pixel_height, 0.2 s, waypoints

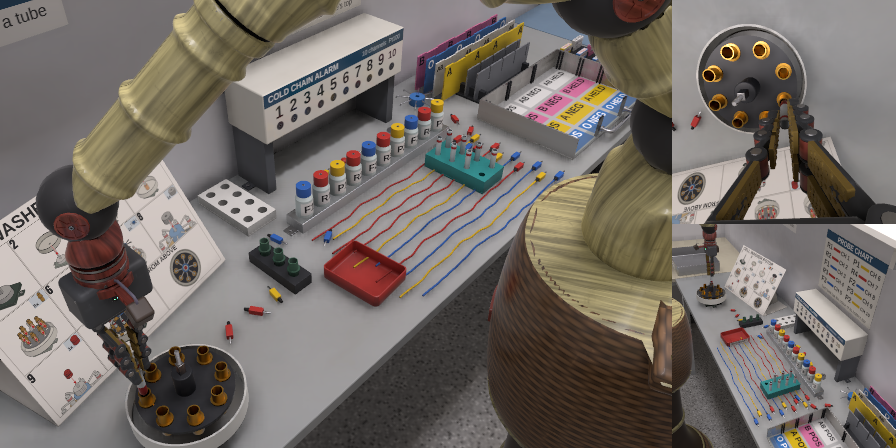R -276 703 529, 0 100 0, -68 0 -73, 9. Base. Camera 871, 0 65 76, 100 0 0

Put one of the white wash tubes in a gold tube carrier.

R137370148500500500492 B500500500
